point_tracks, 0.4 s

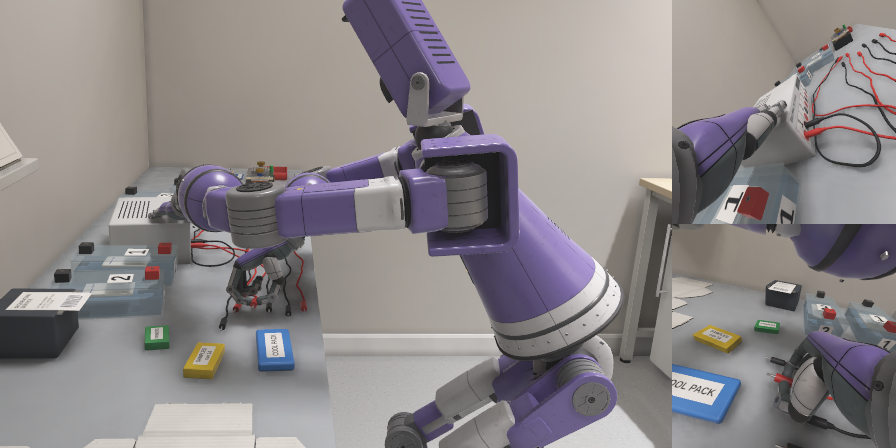R -152 154 1244, -1 99 -17, -100 -2 -4, 0, tips 18 35 105, 19 56 107, 7 44 71, -10 40 63. L -345 45 1490, -18 87 47, 51 49 -71, 30, tips 56 -104 75, 27 -143 97, 4 -154 101, -17 -145 98. Base. Camera 518, 4 -96 -27
0: (254.4, 242.3, 1.264)
1: (257.9, 307.2, 1.244)
2: (246.9, 307.0, 1.244)
3: (0.018, 0.035, 0.105)
4: (0.019, 0.056, 0.107)
5: (0.007, 0.044, 0.071)
6: (-0.010, 0.040, 0.063)
10: (182.2, 195.3, 1.434)
11: (181.9, 249.4, 1.472)
12: (174.1, 237.8, 1.508)
13: (0.056, -0.104, 0.075)
14: (0.027, -0.143, 0.097)
15: (0.004, -0.154, 0.101)
16: (-0.017, -0.145, 0.098)
base: (0.000, 0.000, 0.000)

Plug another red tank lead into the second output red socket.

0: (267.7, 197.0, 1.319)
1: (268.4, 257.7, 1.289)
2: (258.5, 257.7, 1.294)
3: (0.019, 0.044, 0.101)
4: (0.021, 0.047, 0.102)
5: (0.007, 0.044, 0.066)
6: (-0.010, 0.040, 0.059)
10: (180.6, 204.6, 1.446)
11: (181.9, 258.6, 1.478)
12: (176.3, 252.0, 1.505)
14: (0.027, -0.137, 0.103)
15: (0.005, -0.125, 0.123)
16: (-0.017, -0.141, 0.102)
